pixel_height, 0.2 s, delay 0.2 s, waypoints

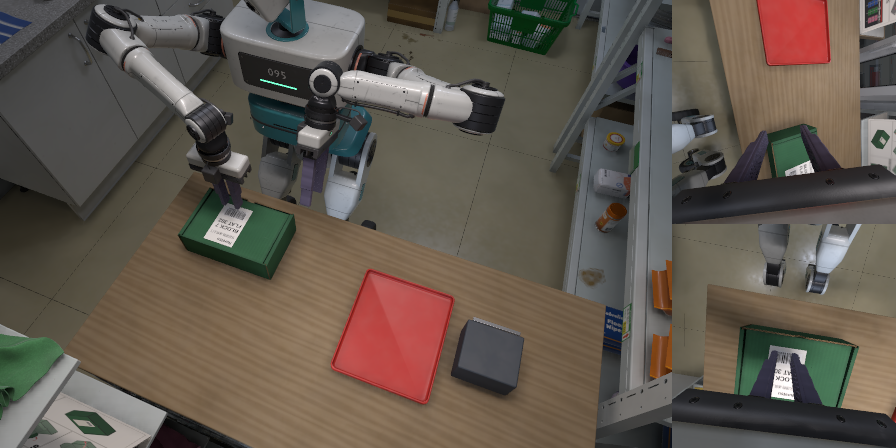R -264 891 647, -1 100 0, 94 1 -34, 24. L -63 820 615, -15 91 -39, -32 -42 -85, 60. Base. Camera 1004, -1 84 54, 100 1 0

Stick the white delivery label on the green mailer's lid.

R195179168489481506536 L310192186499500500500 B500500499
